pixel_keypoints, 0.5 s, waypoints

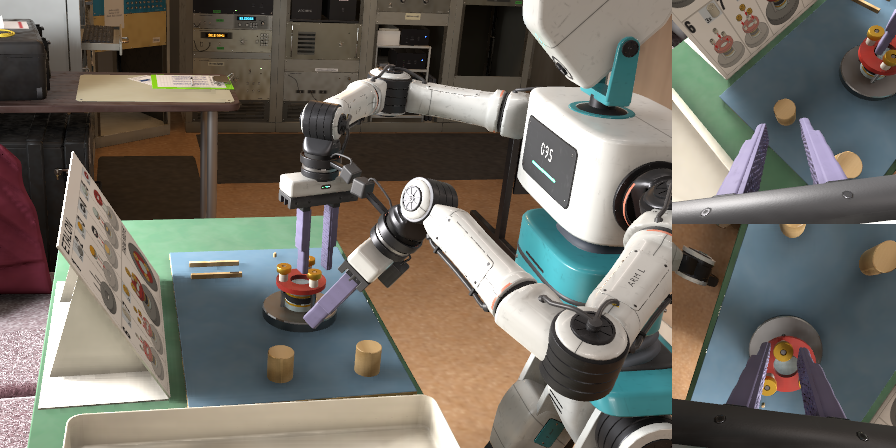R -37 69 1503, -6 92 38, -88 13 -45, 35. L -21 131 1293, -57 62 54, 45 -32 84, 41. Base. Camera 766, 7 -92 -38

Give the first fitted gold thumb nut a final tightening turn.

R481475504482564505473574503 L532557500 B500500500
